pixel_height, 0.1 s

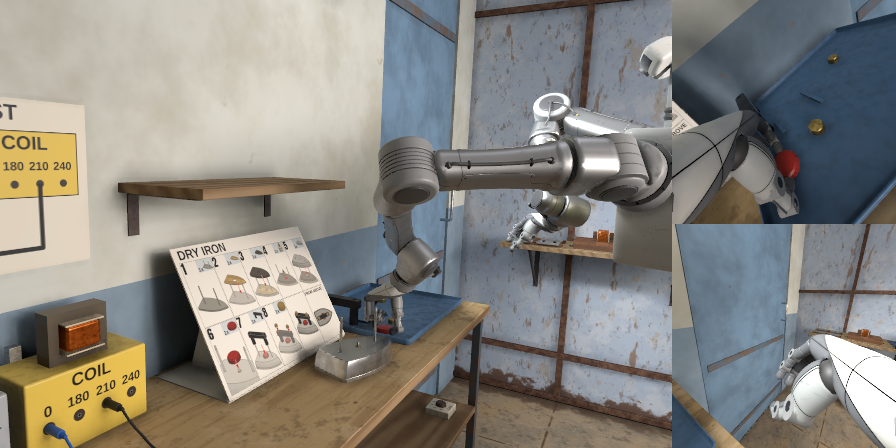R 543 248 1507, -48 79 38, 27 -28 92, 32, tips 15 27 134, 26 75 135, 7 75 136, -11 43 71. L 133 441 1249, 0 100 1, 74 0 -67, 23, tips 15 -23 122, 17 -78 123, 7 -47 79, -11 -43 71. Base. Camera 448, 0 13 99, 100 -3 0

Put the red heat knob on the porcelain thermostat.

R512242200500500500501t500500500i500500500r500500500 L383326015500500500484t500495499i500503500m500500497r500500498 B500500500
